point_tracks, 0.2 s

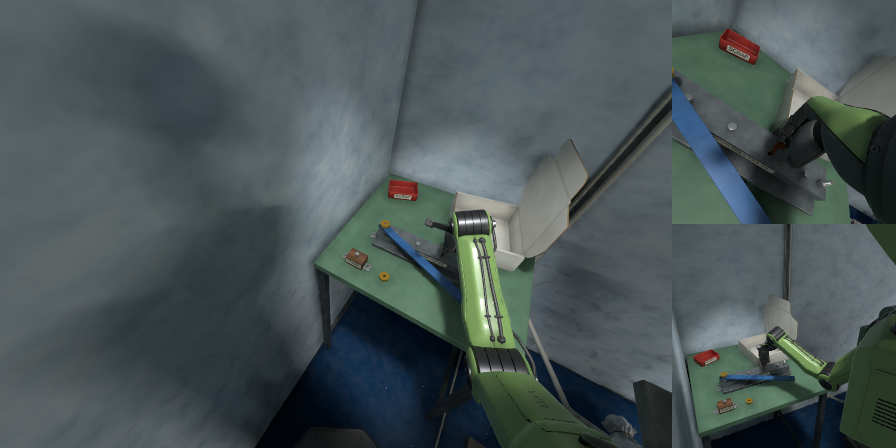R 337 72 753, 0 70 71, 52 -61 60, 4, tips 14 37 124, 21 59 126, 4 51 124, -12 51 122. Base. Head 1 45. Camera 677, 0 -70 -71
0: (460.3, 218.2, 0.668)
1: (445.1, 249.3, 0.746)
2: (447.1, 244.0, 0.760)
3: (0.014, 0.037, 0.124)
4: (0.021, 0.059, 0.126)
5: (0.004, 0.051, 0.124)
6: (-0.012, 0.051, 0.122)
base: (0.000, 0.000, 0.000)
head: (0.016, 0.790)

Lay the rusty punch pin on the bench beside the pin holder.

0: (462.3, 214.5, 0.658)
1: (446.8, 245.9, 0.737)
2: (448.5, 241.5, 0.749)
3: (0.017, 0.045, 0.121)
4: (0.020, 0.050, 0.123)
